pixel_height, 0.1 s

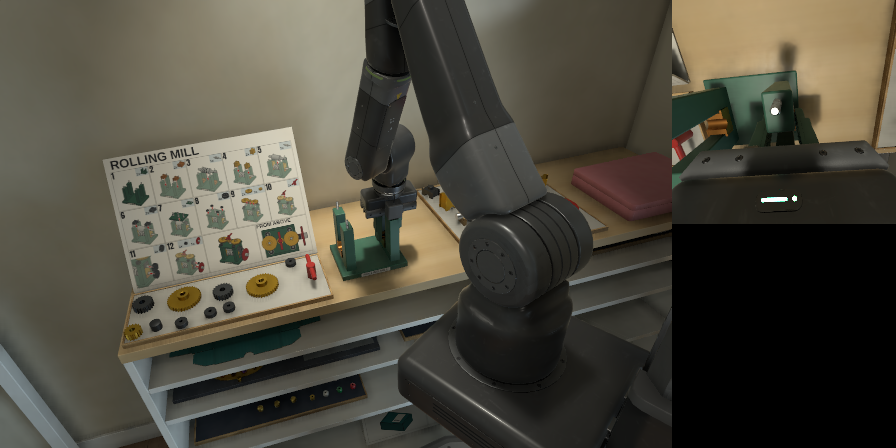R 66 569 807, -3 99 14, 97 0 24, 30. Camera 629, -5 55 83, 100 9 0

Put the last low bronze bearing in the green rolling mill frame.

R386232059500500500508
